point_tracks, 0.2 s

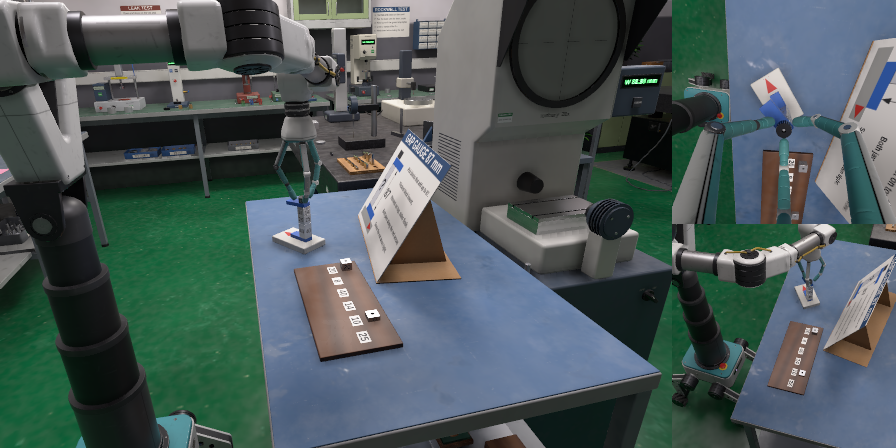R -85 -72 1110, 3 92 38, 98 5 -21, 32, tips 0 -22 200, 19 11 199, -20 11 200. Base. Camera 498, -3 -92 -38
0: (298.8, 148.6, 1.064)
1: (292.3, 194.6, 1.115)
2: (311.6, 195.4, 1.104)
3: (0.000, -0.022, 0.200)
4: (0.019, 0.011, 0.199)
5: (-0.020, 0.011, 0.200)
base: (0.000, 0.000, 0.000)

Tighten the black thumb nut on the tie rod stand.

0: (298.9, 148.5, 1.064)
1: (292.3, 196.5, 1.101)
2: (311.5, 193.5, 1.118)
3: (0.000, -0.023, 0.200)
4: (0.018, 0.011, 0.199)
